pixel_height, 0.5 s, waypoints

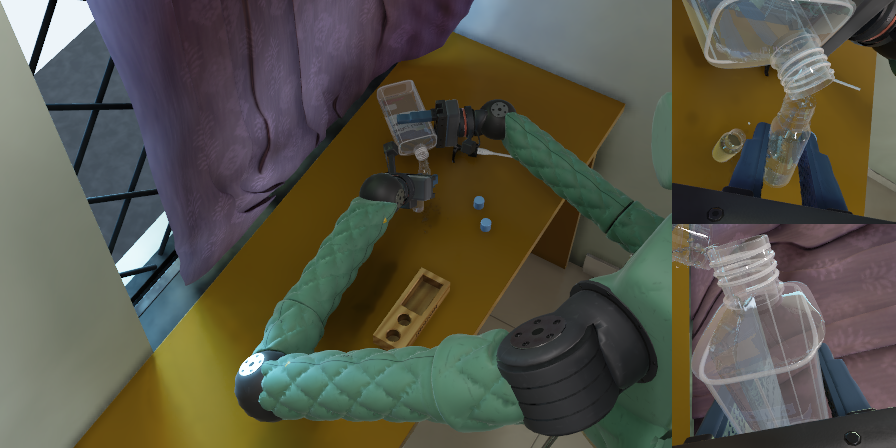R 60 1657 1405, -100 -1 -7, 1 -100 -4, 49. L 108 1715 1306, 47 61 64, 88 -30 -36, 24. Base. Camera 1860, -4 82 57, 100 5 0

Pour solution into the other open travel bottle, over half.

R402127203502500501490 L425178147500500500476 B500500500
